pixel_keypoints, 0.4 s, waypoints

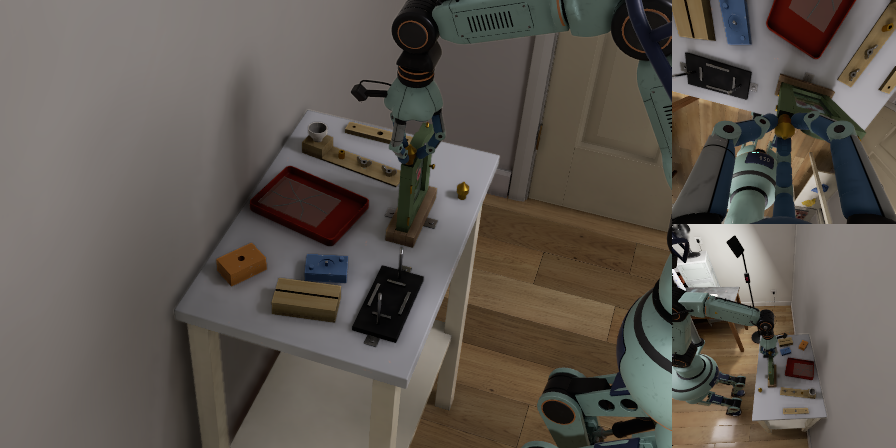R 126 -126 1776, -2 74 67, 56 -55 62, 19, tips 0 -17 146, 16 9 146, -16 9 146. Base. Camera 1315, 1 -74 -68

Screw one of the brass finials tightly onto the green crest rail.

R577304500565390507579389494t500505498i493498497m505496498 B500500500
